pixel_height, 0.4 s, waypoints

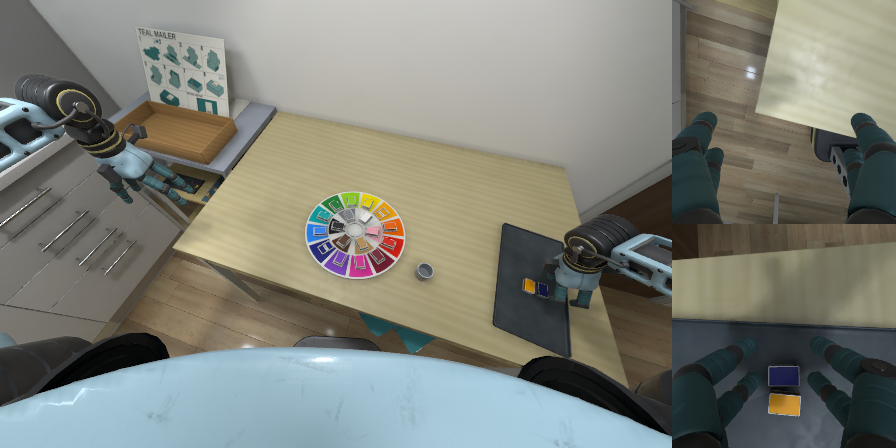R 562 558 155, 39 90 -16, -38 0 -93, 44, tips 19 -30 131, 19 30 131, -19 30 131, -19 -30 131. L -423 416 340, 0 100 0, 100 0 -5, 112, tips 19 66 131, 19 -66 131, -19 -66 131, -19 66 131. Base. Camera 611, 0 85 52, 100 0 0

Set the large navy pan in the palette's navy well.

R552290029500500500501t500500500i500499500m500500500r500500500 L157193195 B500500500
